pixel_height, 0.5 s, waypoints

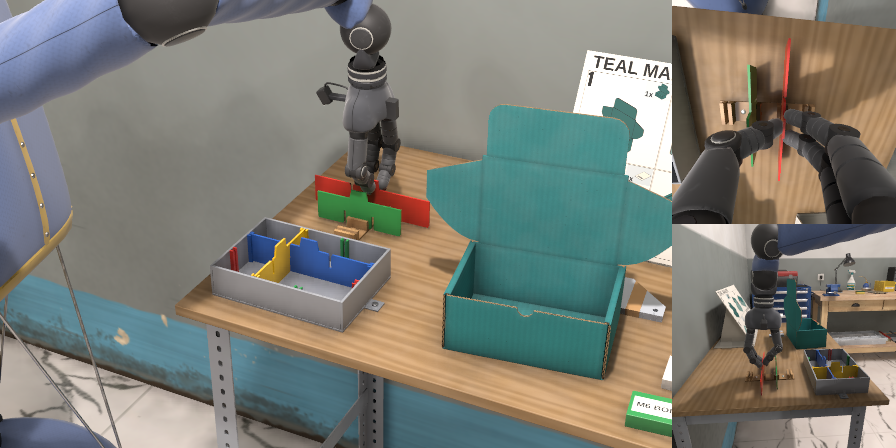R 41 855 1607, 3 100 6, 46 -7 88, 0, tips 0 -11 176, 15 9 177, -15 9 178. Camera 924, -1 50 86, 100 2 0

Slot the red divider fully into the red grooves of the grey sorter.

R368145133500494499500t500518491i500488495m500487494
